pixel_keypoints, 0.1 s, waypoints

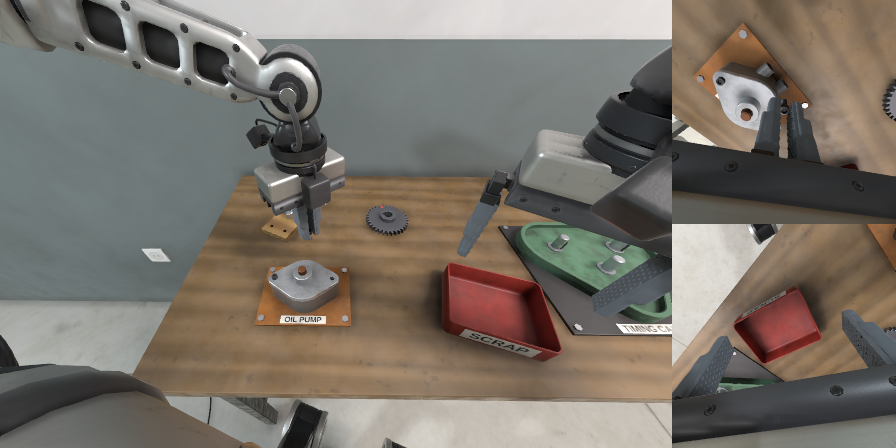R 194 45 232, 0 72 70, -83 -39 39, 110. L -45 8 382, 1 72 69, 80 -42 42, 9. Base. Head 19 44. Camera 1210, 0 -72 -70

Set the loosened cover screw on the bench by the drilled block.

R805401499776615501625523498 L438378640455471597445471629 B500500500 E498499
